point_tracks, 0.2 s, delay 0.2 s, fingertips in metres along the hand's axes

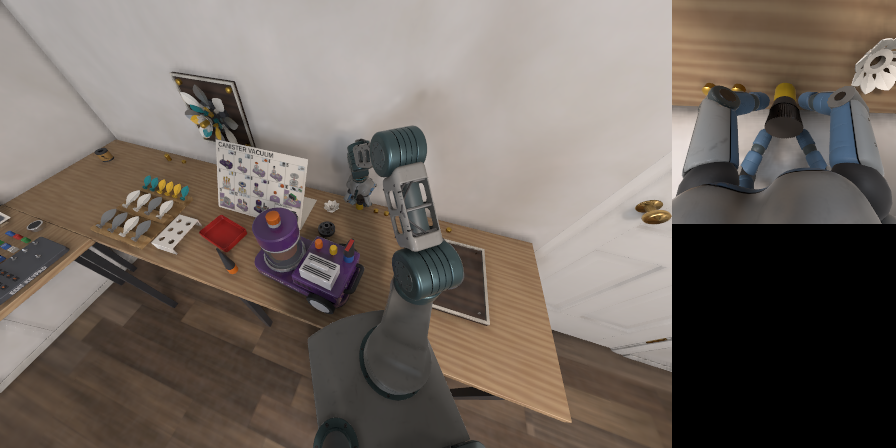R 111 -121 1004, 13 37 92, -46 -80 38, 59, tips 0 -39 157, 39 0 158, 0 39 157, -39 0 158. Base. Head -12 52. Camera 786, 0 -62 -79
0: (358.9, 181.7, 0.893)
1: (364.2, 202.8, 0.989)
2: (355.3, 189.5, 1.019)
3 thumb: (0.000, -0.039, 0.157)
4 index: (0.039, 0.000, 0.158)
5 middle: (0.000, 0.039, 0.157)
6 ring: (-0.039, 0.000, 0.158)
base: (0.000, 0.000, 0.000)
head: (-0.210, 0.907)

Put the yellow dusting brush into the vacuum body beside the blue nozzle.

0: (358.9, 181.6, 0.893)
1: (363.7, 202.0, 0.990)
2: (355.7, 190.2, 1.017)
3 thumb: (0.000, -0.035, 0.157)
4 index: (0.034, 0.000, 0.158)
5 middle: (0.000, 0.035, 0.157)
6 ring: (-0.034, 0.000, 0.158)
